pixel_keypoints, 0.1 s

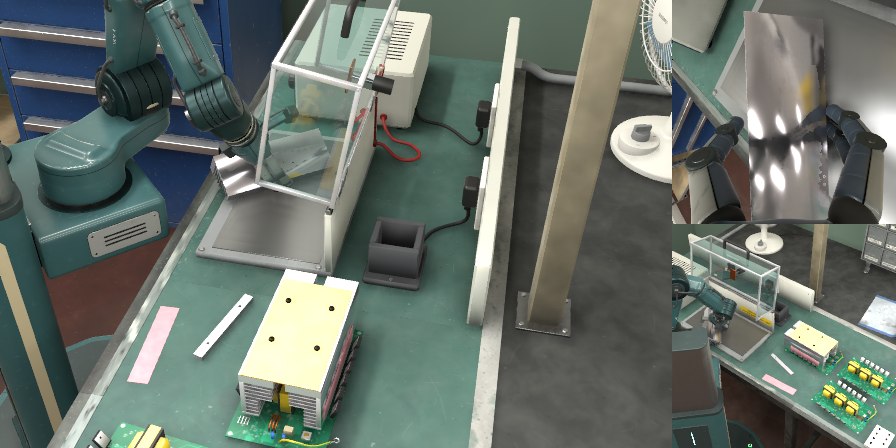R -109 -105 1377, 29 29 91, 42 81 -40, 80, tips 0 -48 122, 10 47 123, -10 46 123. Camera 838, 1 -78 -63

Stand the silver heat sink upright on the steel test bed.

R408365501422369502448445500t500498500i500501500m500517497
